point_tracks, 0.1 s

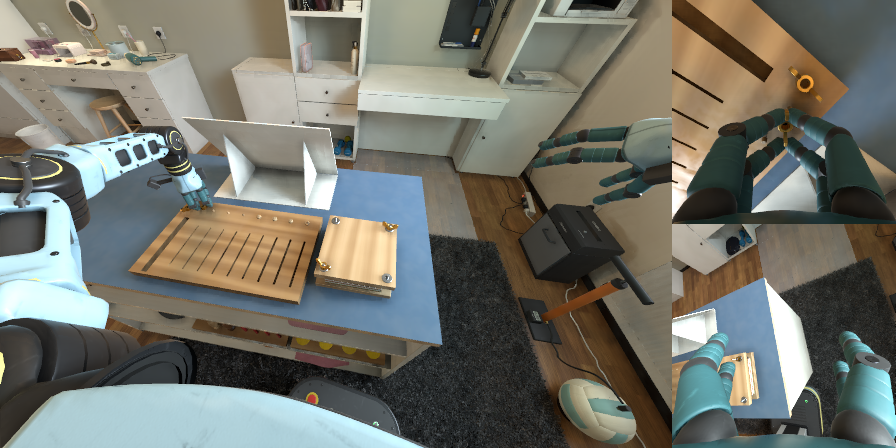R 416 -90 388, -11 9 99, 87 48 5, 112, tips 19 -66 131, 19 66 131, -19 66 131, -19 -66 131. L -426 -63 718, 0 64 77, -44 -69 58, 0, tips 19 9 131, 19 -4 130, -19 -5 130, -19 8 130. Base. Head 17 50. Camera 1330, 0 -65 -76
0: (692.1, 139.0, 0.270)
1: (543.9, 152.2, 0.385)
2: (605.9, 189.8, 0.392)
3: (0.019, -0.066, 0.131)
4: (0.019, 0.066, 0.131)
5: (-0.019, 0.066, 0.131)
6: (-0.019, -0.066, 0.131)
10: (182.8, 172.9, 0.626)
11: (201.8, 201.4, 0.723)
12: (202.4, 205.4, 0.712)
13: (0.019, 0.009, 0.131)
14: (0.019, -0.004, 0.130)
15: (-0.019, -0.005, 0.130)
16: (-0.019, 0.008, 0.130)
base: (0.000, 0.000, 0.000)
head: (0.295, 0.866)

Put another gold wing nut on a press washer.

0: (692.5, 139.0, 0.269)
1: (544.1, 152.1, 0.384)
2: (606.1, 189.8, 0.392)
3: (0.019, -0.065, 0.131)
5: (-0.019, 0.065, 0.131)
6: (-0.019, -0.065, 0.131)
10: (182.4, 173.1, 0.625)
11: (201.6, 201.8, 0.722)
12: (202.2, 205.8, 0.710)
13: (0.018, -0.022, 0.109)
14: (0.019, 0.033, 0.097)
15: (-0.019, 0.034, 0.095)
16: (-0.019, -0.033, 0.096)
